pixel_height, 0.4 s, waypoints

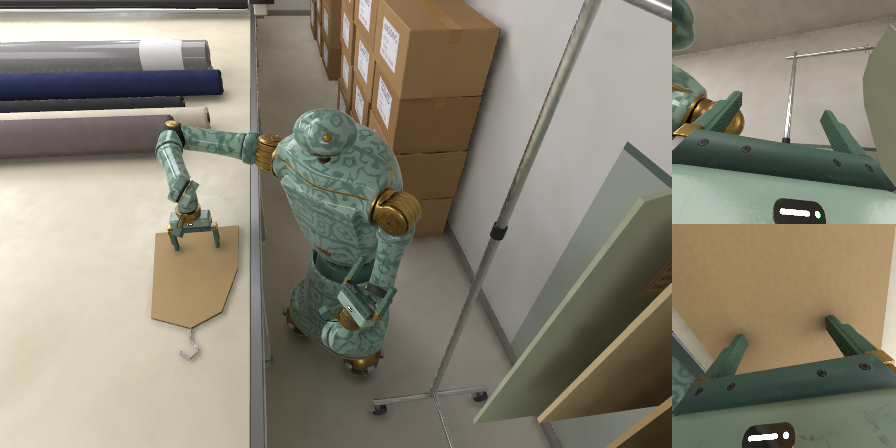R -391 941 919, 0 100 0, -99 0 -15, 110. L 130 791 683, 41 -87 27, 54 -1 -84, 110. Camera 961, 3 67 74, 100 -4 0

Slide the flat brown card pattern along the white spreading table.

R198234016501500500501 L375275169500500500500
